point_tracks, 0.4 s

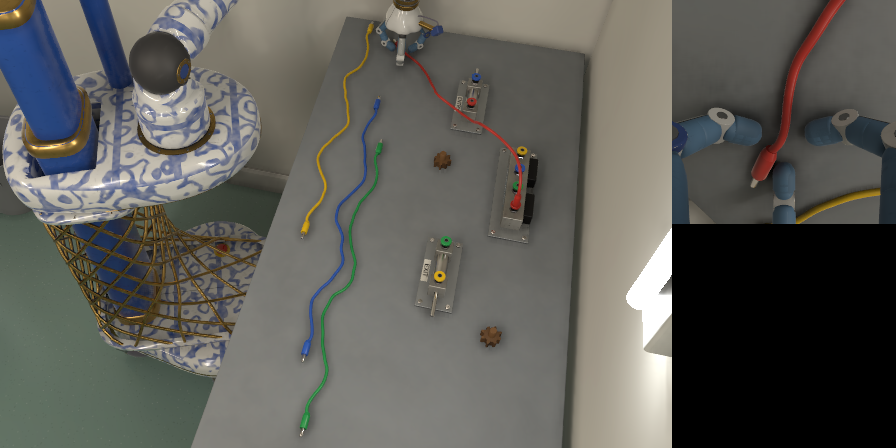R 158 -414 1733, 0 59 81, -92 31 -23, 36, tips 0 -27 132, 23 13 132, -22 12 132. Base. Camera 1174, 0 -58 -82
0: (403.8, 12.9, 1.636)
1: (410.1, 50.5, 1.740)
2: (389.5, 56.4, 1.727)
3: (0.000, -0.027, 0.132)
4: (0.023, 0.013, 0.132)
5: (-0.022, 0.012, 0.132)
base: (0.000, 0.000, 0.000)

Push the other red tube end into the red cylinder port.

0: (402.7, 12.6, 1.641)
1: (404.4, 51.5, 1.741)
2: (393.2, 54.6, 1.734)
3: (0.000, -0.015, 0.128)
4: (0.009, 0.005, 0.125)
5: (-0.009, 0.005, 0.125)
